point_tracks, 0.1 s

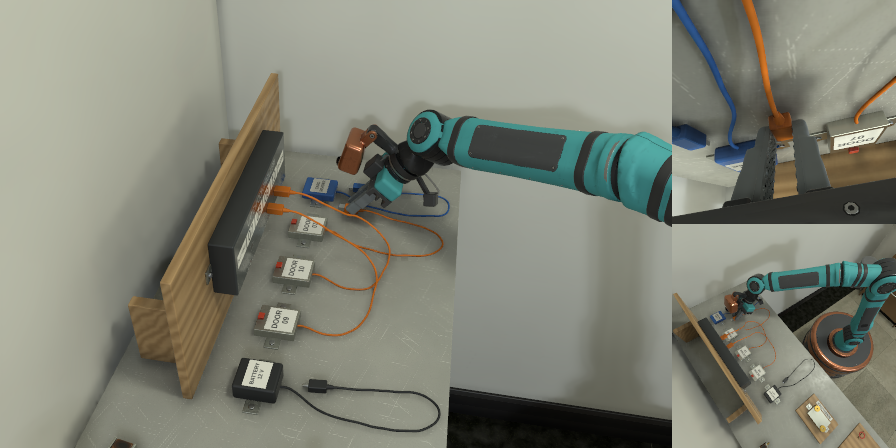R 36 -40 1341, -64 50 58, -20 62 -76, 16. Camera 849, 2 -77 -64
0: (395.7, 169.1, 1.270)
1: (355.2, 197.4, 1.354)
2: (351.9, 208.3, 1.327)

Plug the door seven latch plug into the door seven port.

0: (398.3, 146.4, 1.237)
1: (355.8, 179.0, 1.315)
2: (353.9, 185.0, 1.300)
